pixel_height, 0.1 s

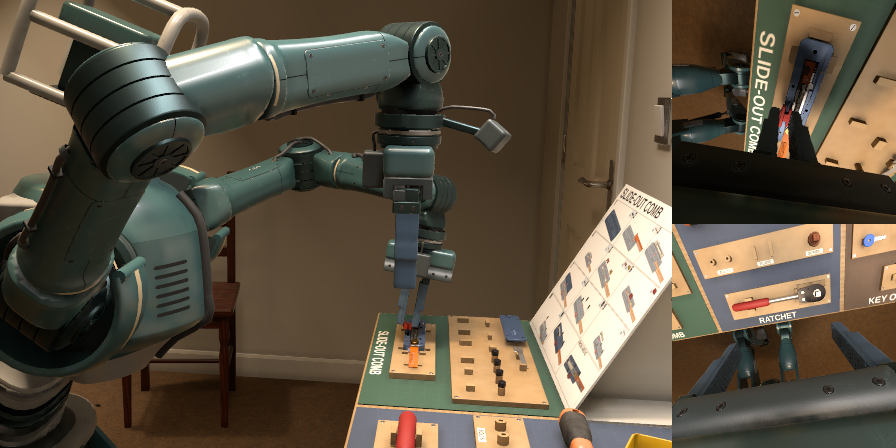R 74 181 802, 0 100 0, -8 0 -100, 110. L 127 382 1273, -16 99 -7, 98 15 -13, 13. Base. Camera 432, 0 18 98, 100 -2 0

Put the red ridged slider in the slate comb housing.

R404261251 L405319045500500501487 B500500500
